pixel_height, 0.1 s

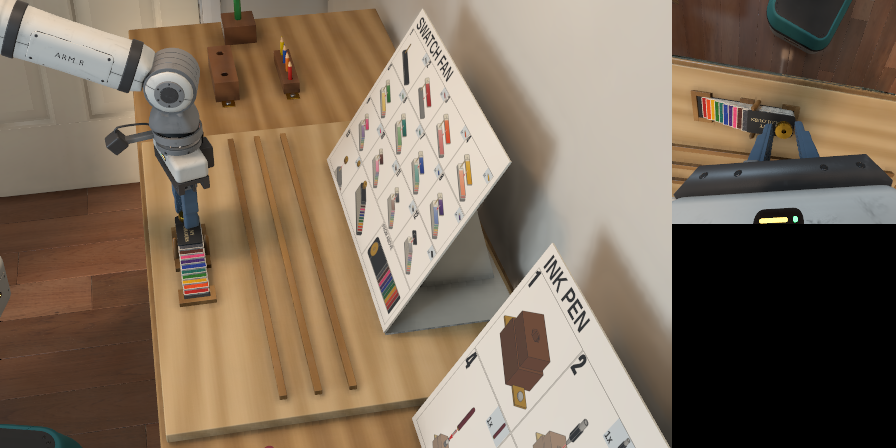R -221 938 1234, 0 100 1, -43 0 90, 31. Camera 1003, 0 61 79, 100 0 0

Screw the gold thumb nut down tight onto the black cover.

R186210066500446500500
